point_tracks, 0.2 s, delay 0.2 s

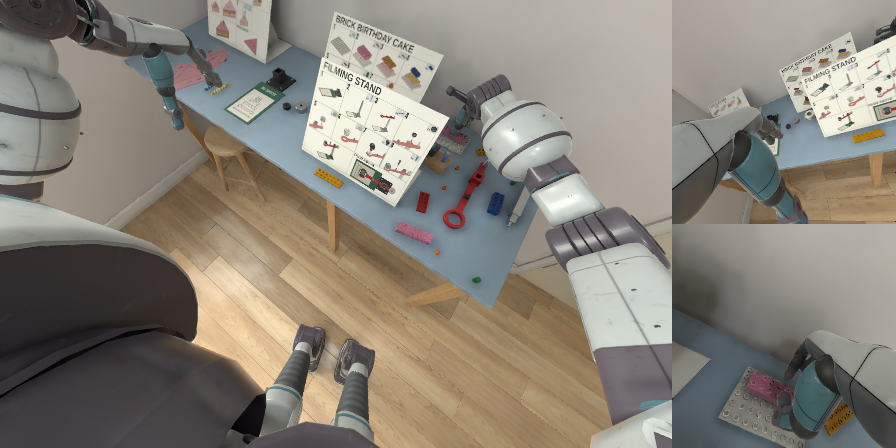R 460 -363 854, -6 34 94, 65 -70 29, 11, tips 24 36 133, 26 80 135, 9 54 93. L -306 -273 490, 0 41 91, -31 87 -39, 119, tips 21 14 152, 30 -130 154, 6 -130 154. Base. Camera 679, 0 -41 -91
0: (476.1, 101.1, 0.742)
1: (453.7, 130.2, 0.850)
2: (457.7, 125.6, 0.859)
3: (0.024, 0.036, 0.133)
4: (0.026, 0.080, 0.135)
5: (0.009, 0.054, 0.093)
10: (154.9, 33.2, 0.380)
11: (176.6, 120.0, 0.463)
12: (211.9, 78.5, 0.517)
13: (0.021, 0.014, 0.152)
14: (0.030, -0.130, 0.154)
15: (0.006, -0.130, 0.154)
base: (0.000, 0.000, 0.000)

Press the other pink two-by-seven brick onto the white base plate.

0: (483.8, 97.2, 0.668)
1: (458.1, 129.9, 0.776)
2: (462.2, 124.8, 0.785)
10: (154.9, 33.3, 0.380)
11: (176.5, 120.1, 0.462)
12: (211.9, 78.6, 0.517)
